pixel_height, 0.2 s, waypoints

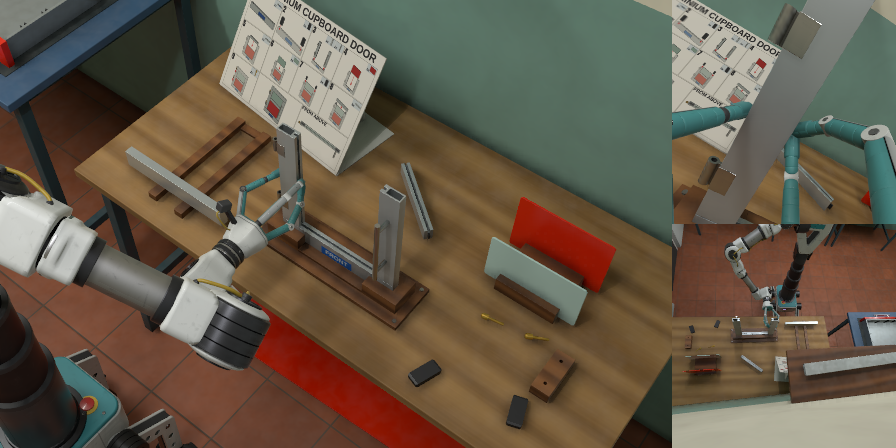R -83 1377 1172, 58 -2 81, 81 1 -58, 29, tips 0 -41 198, 5 10 194, -2 10 193. Base. Camera 1569, 0 79 61, 100 0 0

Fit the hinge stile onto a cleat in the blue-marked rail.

R297187172497500501525t500563477i462470472m536470472 B500500500
